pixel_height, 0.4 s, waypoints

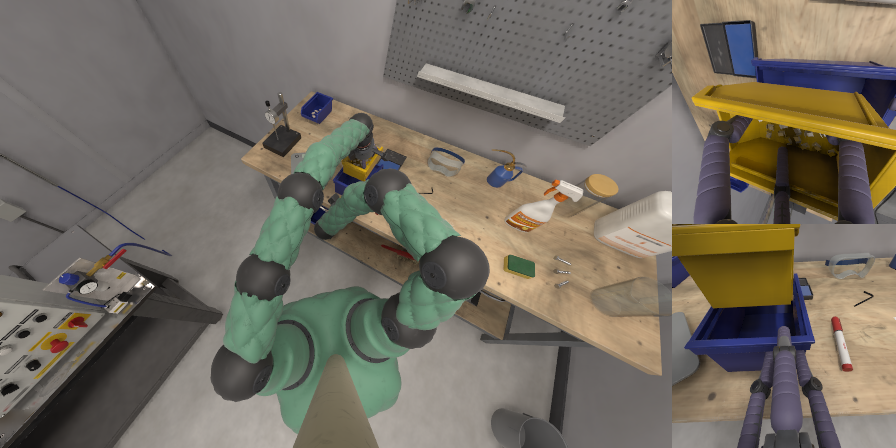R 81 779 537, 49 31 82, 82 -48 -32, 28. L 120 715 658, 18 94 29, -2 29 -96, 75. Camera 869, 0 89 45, 100 0 0

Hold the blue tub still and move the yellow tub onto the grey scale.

R354193089500500500489 L357158155500488500510
